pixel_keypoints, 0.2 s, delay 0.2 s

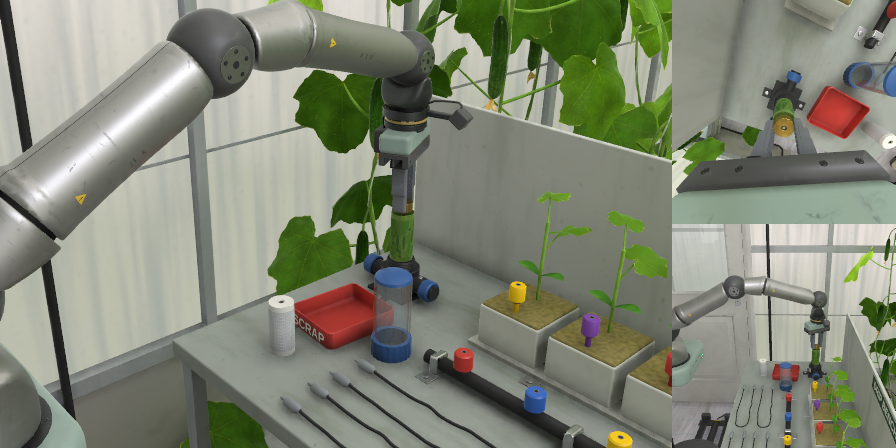R 104 -37 1278, 0 91 41, -38 38 -84, 27. Base. Camera 653, 0 -91 -41

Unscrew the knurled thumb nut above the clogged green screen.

R568353500558453504573473496 B500500500
